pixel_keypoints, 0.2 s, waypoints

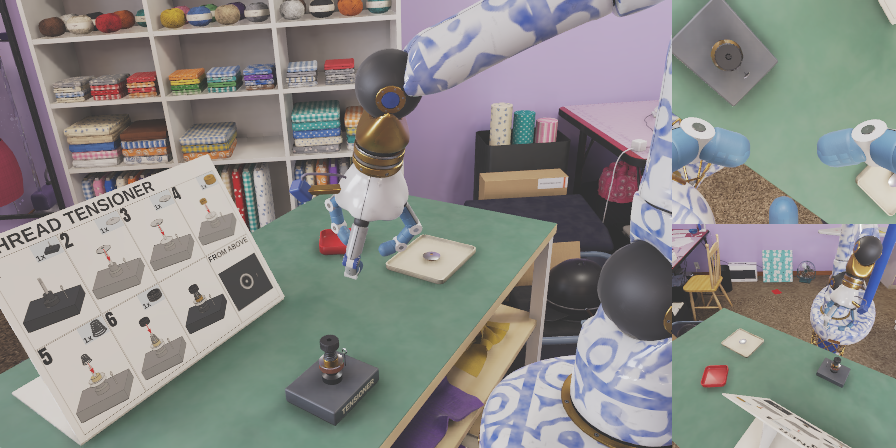R 36 42 762, -9 76 64, 32 -59 74, 44, tips 0 -30 132, 26 15 133, -26 15 133. Base. Camera 565, -7 -91 -42

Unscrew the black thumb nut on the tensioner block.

R530435491501565485532531484t500499500i500501500m500501500
